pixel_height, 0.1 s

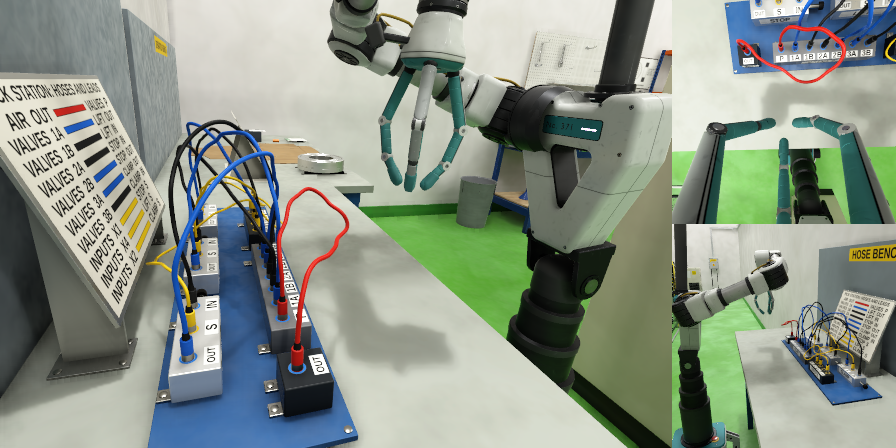R 111 114 498, -6 100 -7, 27 8 96, 30, tips 0 -21 200, 19 11 199, -18 10 200. Base. Camera 354, 2 35 94, 100 -6 0

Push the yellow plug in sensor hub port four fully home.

R388167239505510496501t500499500i501501500m500500500 B500500500
